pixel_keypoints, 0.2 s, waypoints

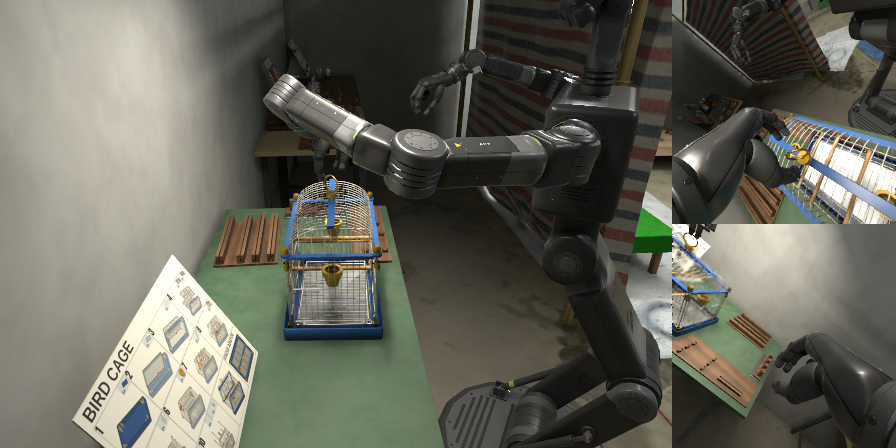R 281 -370 1590, -32 88 36, -93 -21 -30, 17, tips 15 31 124, 24 63 125, 7 63 125, -10 41 66, -21 39 60. L -13 -126 1131, 6 86 51, -59 45 -67, 50, tips 15 -14 124, 24 -79 125, 7 -80 125, -10 -40 66, -21 -39 59. Base. Camera 752, -2 -90 -44

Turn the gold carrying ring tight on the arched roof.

R599276499590333500578326498t500500500r500500500l500500500 L491340489489423496497405498t500500500i500500500m500500500r500500500l500500499 B500500500
